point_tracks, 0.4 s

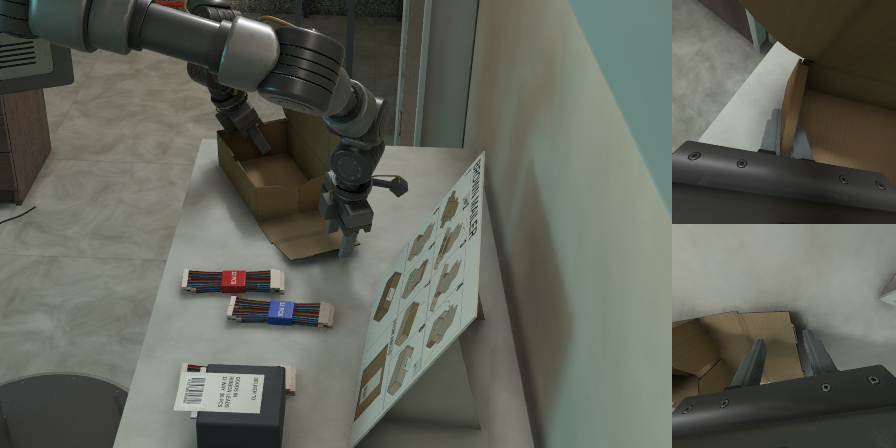R 6 26 1769, -14 66 74, 37 73 -58, 48. L -150 -160 2051, 42 64 64, 40 50 -77, 9. Base. Camera 1010, 3 -84 -54
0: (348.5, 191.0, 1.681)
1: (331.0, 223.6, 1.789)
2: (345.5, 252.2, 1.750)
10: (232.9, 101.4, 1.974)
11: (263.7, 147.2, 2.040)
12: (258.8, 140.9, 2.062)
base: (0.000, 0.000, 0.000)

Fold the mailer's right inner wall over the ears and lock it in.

0: (347.2, 187.4, 1.685)
1: (327.0, 212.2, 1.798)
2: (340.5, 243.3, 1.765)
10: (232.4, 104.6, 1.977)
11: (264.4, 147.8, 2.047)
12: (260.9, 143.4, 2.062)
